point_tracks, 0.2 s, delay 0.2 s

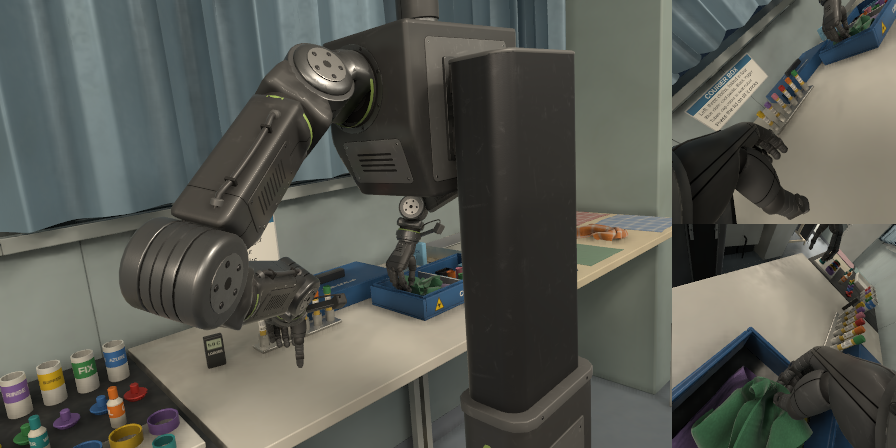R 191 161 1280, 30 89 33, -73 44 -53, 0, tips 12 36 103, 18 49 105, 4 50 105, -10 45 102, -23 45 92. L -74 230 902, 6 95 32, 29 29 -91, 56, tips 13 -5 105, 18 -74 105, 3 -74 105, -11 -74 103, -23 -76 91. Base. Camera 473, -10 -98 -19
0: (397.0, 244.4, 1.240)
1: (411.5, 283.3, 1.285)
2: (406.3, 287.3, 1.275)
3: (0.012, 0.036, 0.103)
4: (0.018, 0.049, 0.105)
5: (0.004, 0.050, 0.105)
6: (-0.010, 0.045, 0.102)
7: (-0.023, 0.045, 0.092)
10: (288.3, 290.0, 0.864)
11: (299.2, 360.8, 0.867)
12: (290.3, 338.9, 0.937)
13: (0.013, -0.005, 0.105)
14: (0.018, -0.074, 0.105)
15: (0.003, -0.074, 0.105)
16: (-0.011, -0.074, 0.103)
17: (-0.023, -0.076, 0.091)
base: (0.000, 0.000, 0.000)

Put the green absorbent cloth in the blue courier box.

0: (396.4, 245.2, 1.239)
1: (412.6, 282.9, 1.287)
2: (404.3, 289.3, 1.270)
3: (0.013, 0.026, 0.104)
4: (0.018, 0.052, 0.105)
5: (0.004, 0.052, 0.105)
6: (-0.010, 0.052, 0.102)
7: (-0.023, 0.053, 0.092)
10: (288.4, 290.1, 0.864)
11: (299.3, 360.9, 0.867)
12: (290.3, 338.8, 0.937)
15: (0.004, -0.073, 0.105)
17: (-0.023, -0.075, 0.091)
